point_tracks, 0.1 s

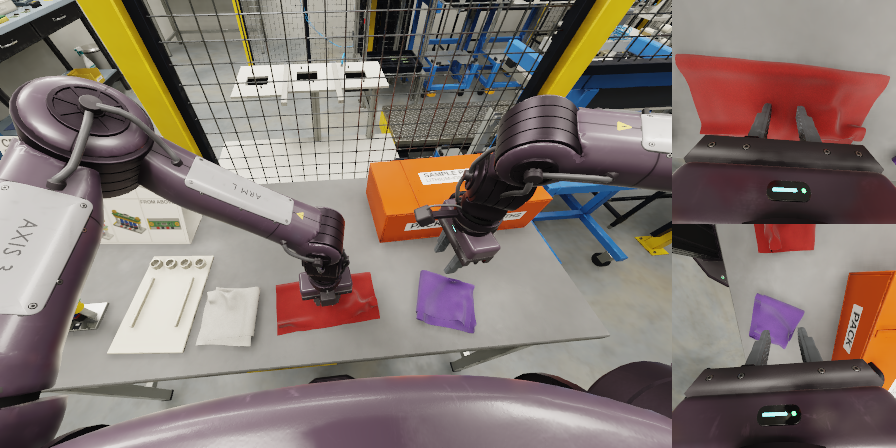R 223 69 507, 0 60 80, -17 -79 59, 39. L -23 188 627, 0 60 80, 99 -13 10, 35. Base. Head -6 53. Camera 628, 0 -60 -80
0: (470.3, 220.7, 0.412)
1: (451.2, 269.8, 0.490)
2: (438.8, 244.6, 0.525)
10: (324.3, 277.4, 0.532)
11: (336.9, 296.3, 0.630)
12: (315.0, 299.8, 0.625)
base: (0.000, 0.000, 0.000)
head: (-0.099, 0.919)

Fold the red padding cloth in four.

0: (470.1, 220.6, 0.412)
1: (451.1, 269.7, 0.490)
2: (438.8, 244.6, 0.525)
10: (324.4, 277.9, 0.534)
11: (335.8, 296.8, 0.632)
12: (316.0, 300.0, 0.627)
